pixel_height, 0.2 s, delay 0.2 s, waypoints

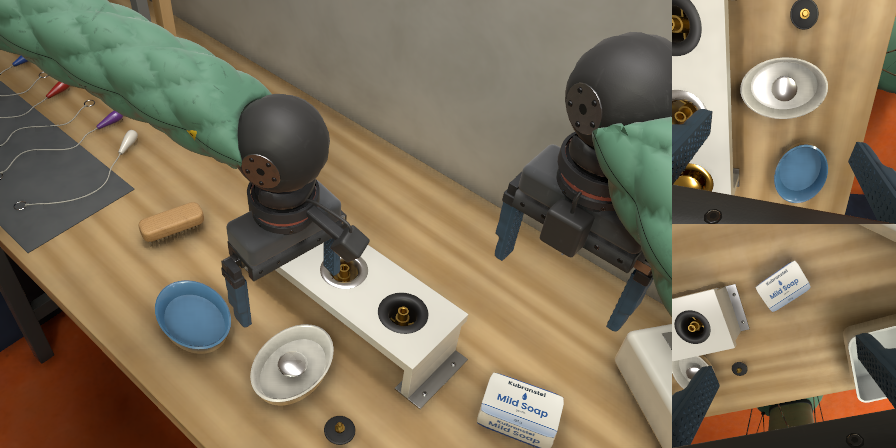R 215 516 422, 0 100 0, 73 0 -69, 110. L -44 628 499, 0 100 0, -79 0 -61, 110. Camera 802, 1 72 69, 100 -1 0

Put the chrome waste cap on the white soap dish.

done
